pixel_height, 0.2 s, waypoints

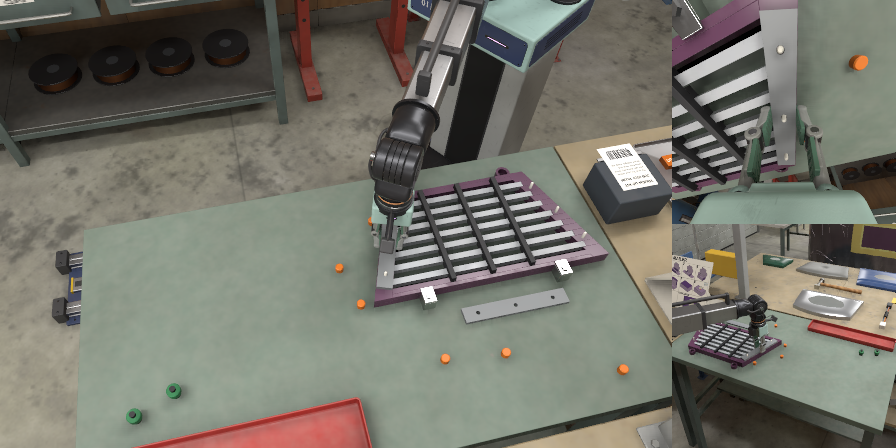R 97 924 601, 0 100 0, -99 0 13, 29. Base. Camera 965, -1 82 57, 100 1 0

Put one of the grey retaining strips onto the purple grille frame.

R388239041500500500515 B500500500
